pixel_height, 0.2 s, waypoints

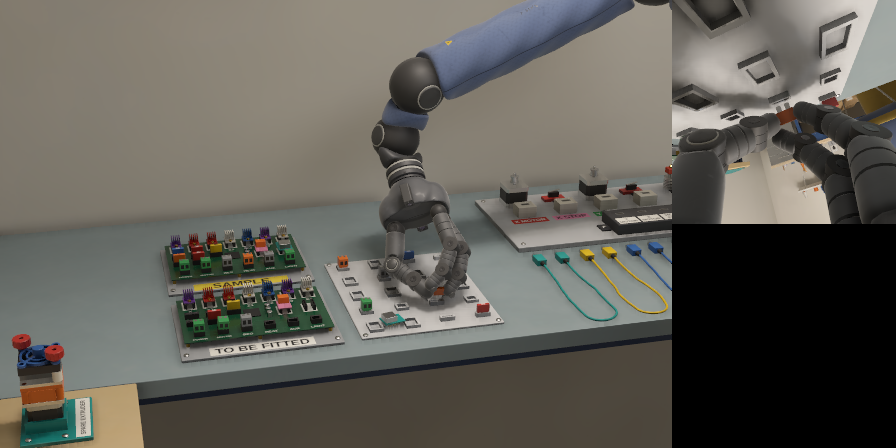R 142 740 1517, 19 63 -76, 94 -35 -5, 0, tips 0 -14 176, 15 18 178, -15 -1 173. Base. Camera 774, 0 39 92, 100 1 0

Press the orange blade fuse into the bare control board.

R432285032497499493500t500514494i500481492m500498499 B500500500
